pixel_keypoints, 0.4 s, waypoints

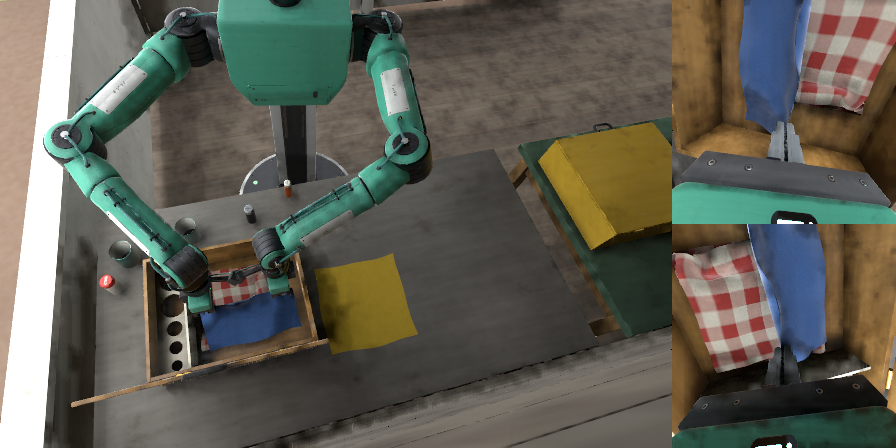R -326 217 1001, -1 60 80, 25 78 -58, 2. L -148 178 1033, -1 59 81, -26 -78 57, 2. Base. Camera 1092, 6 -46 -89

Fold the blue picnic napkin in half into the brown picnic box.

R364583536374597543376612543 L439558536441573542443589542 B500499500
